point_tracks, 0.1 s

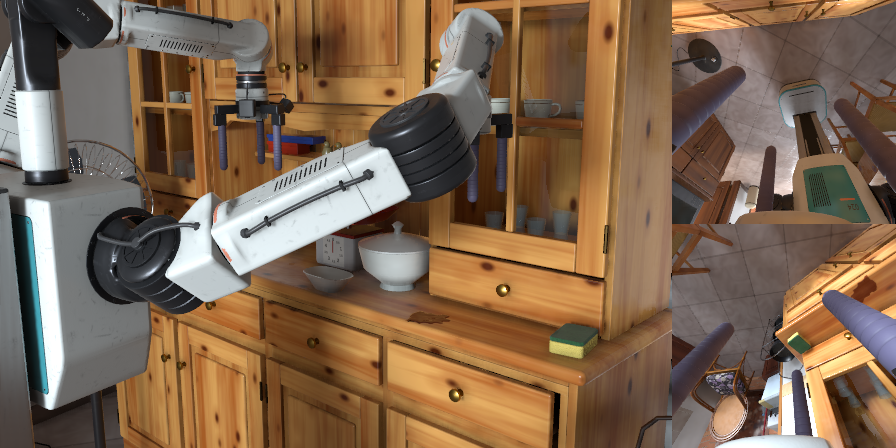R 226 -60 1261, 2 98 20, -82 -10 57, 116. L -172 -129 1576, 1 98 21, 80 11 -59, 116. Camera 536, -2 -98 -21
0: (469.2, 116.1, 1.237)
1: (506.3, 190.5, 1.223)
2: (432.4, 184.8, 1.300)
10: (251.5, 104.6, 1.551)
11: (277.7, 164.1, 1.535)
12: (230.6, 159.9, 1.616)

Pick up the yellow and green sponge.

0: (471.8, 124.1, 1.244)
1: (514.3, 195.3, 1.235)
2: (436.1, 194.9, 1.297)
10: (249.9, 104.5, 1.551)
11: (276.2, 164.0, 1.536)
12: (229.1, 159.8, 1.617)
